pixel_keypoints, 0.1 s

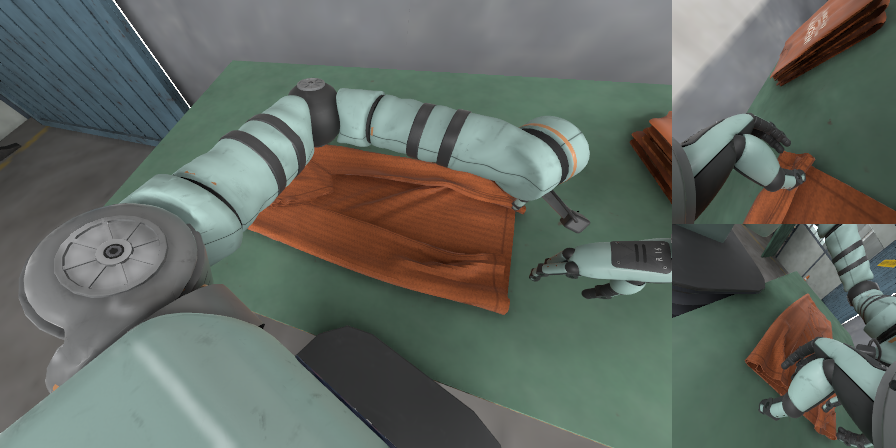R 310 82 350, 14 49 86, -90 -30 31, 32, tips 13 8 104, 13 70 105, 5 37 62. L 337 -49 453, 19 44 87, -75 64 -16, 36, tips 13 -15 104, 18 -64 105, 3 -64 105. Base. Head 38 50. Camera 467, -14 -49 -86

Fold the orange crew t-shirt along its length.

R802534500749600498700577502t500500500i500500500m500500500 L732380482678469486702439485t500502500i500498500m500498500 B500500500
